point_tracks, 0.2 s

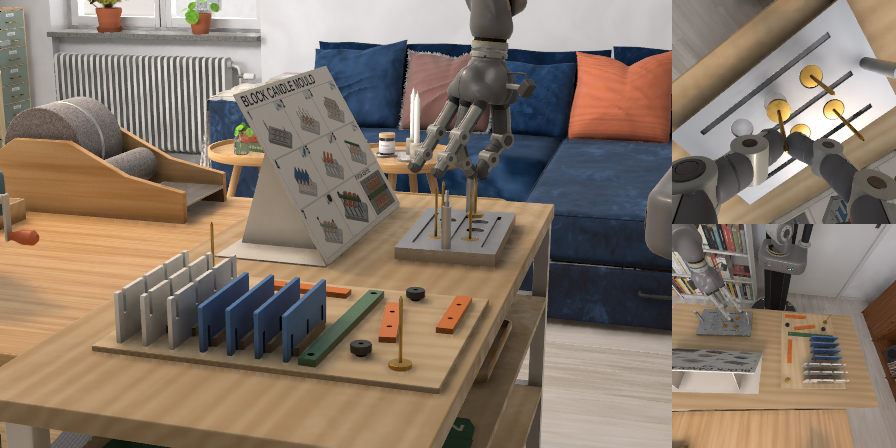R 234 -96 1736, -8 98 19, -82 4 -56, 0, tips 0 -11 175, 30 108 170, 0 11 177, -30 106 172. Camera 1264, -1 -97 -26
0: (483.8, 92.3, 1.713)
1: (480.7, 164.8, 1.742)
2: (471.6, 165.0, 1.731)
3: (0.000, -0.011, 0.175)
4: (0.030, 0.108, 0.170)
5: (0.000, 0.011, 0.177)
6: (-0.030, 0.106, 0.172)

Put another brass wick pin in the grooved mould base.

0: (484.1, 101.0, 1.716)
1: (480.6, 173.2, 1.745)
2: (471.5, 173.4, 1.734)
3: (0.000, -0.001, 0.171)
5: (0.000, -0.005, 0.170)
6: (-0.030, 0.108, 0.170)
